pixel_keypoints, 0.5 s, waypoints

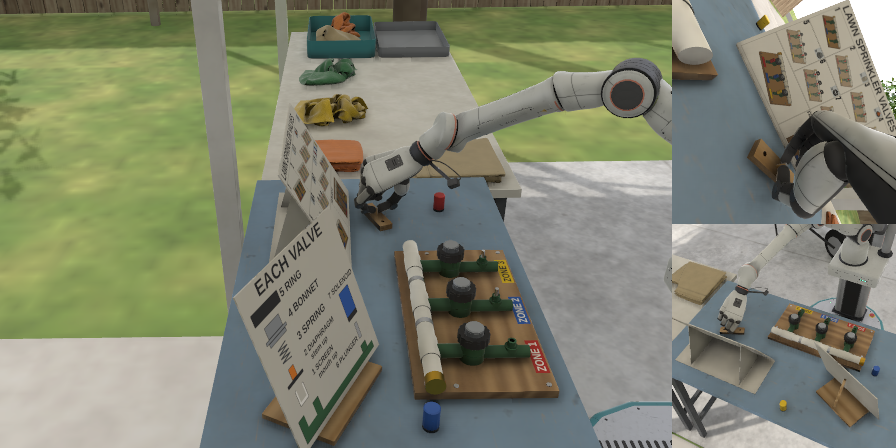R 99 -34 1732, -20 60 77, -94 9 -32, 0, tips 24 53 154, 26 77 156, 9 61 96, -14 57 86, -30 57 78. Base. Camera 1723, -1 -86 -51

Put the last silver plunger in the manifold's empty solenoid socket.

R549425495t502508497i502493496m500501494r499502495l499502495 B500500500
